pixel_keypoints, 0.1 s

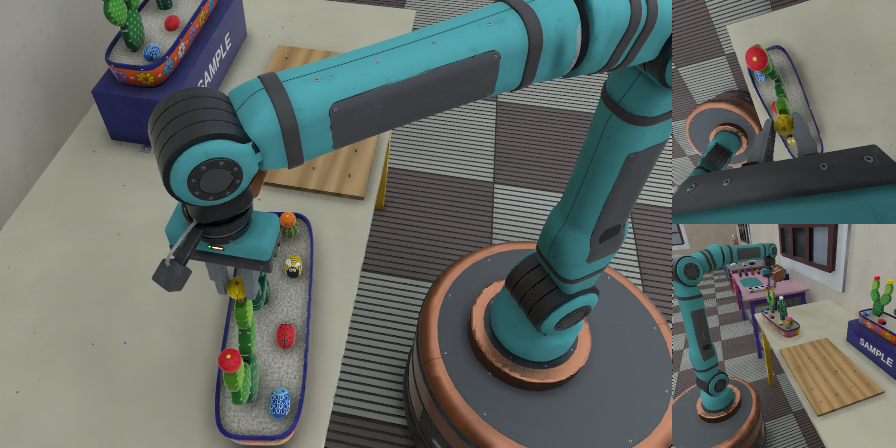R -119 74 670, 0 64 77, -98 -15 13, 25. Camera 1583, 0 -62 -78

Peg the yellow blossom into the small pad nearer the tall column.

R387498506409595506393591501
